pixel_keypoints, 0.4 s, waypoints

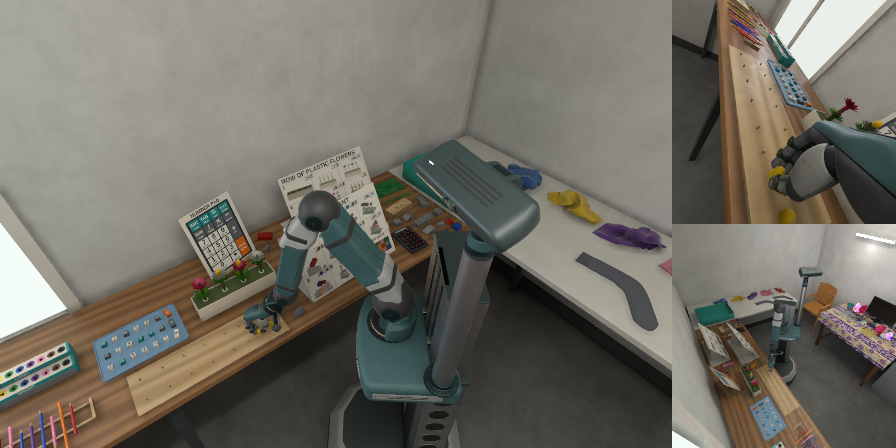R -256 354 1339, 3 75 66, -97 -13 19, 7, tips 15 36 124, 24 59 125, 7 59 125. Base. Camera 1192, -3 -75 -66

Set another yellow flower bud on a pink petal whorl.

R381571482392608484387606483t501508497i499495498m500497499 B500500500
